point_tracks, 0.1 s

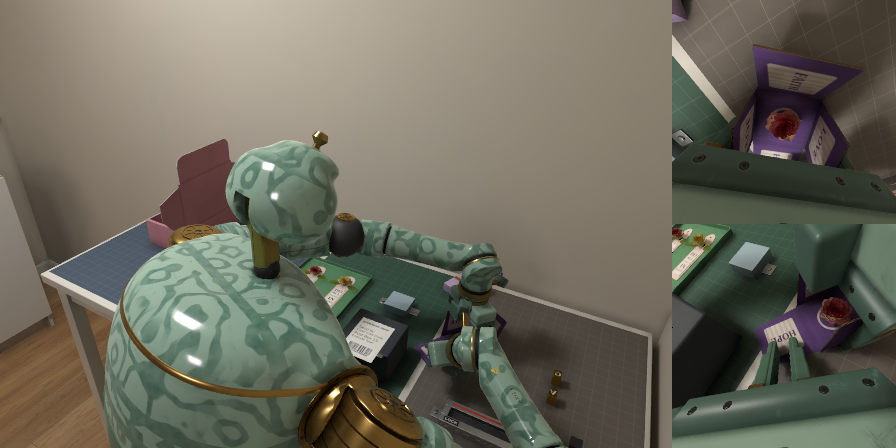R 227 282 1054, -13 29 95, 99 -7 16, 15. L 295 263 1103, -1 88 48, 33 46 -83, 81. Base. Camera 779, 1 -87 -49
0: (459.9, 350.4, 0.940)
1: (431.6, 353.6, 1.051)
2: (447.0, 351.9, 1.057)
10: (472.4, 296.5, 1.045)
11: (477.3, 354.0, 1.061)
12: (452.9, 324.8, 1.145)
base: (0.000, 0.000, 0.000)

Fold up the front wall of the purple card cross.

0: (454.5, 349.3, 0.934)
1: (424.0, 353.3, 1.042)
2: (439.3, 351.3, 1.050)
10: (472.2, 297.4, 1.047)
11: (476.8, 354.3, 1.063)
12: (453.5, 326.7, 1.144)
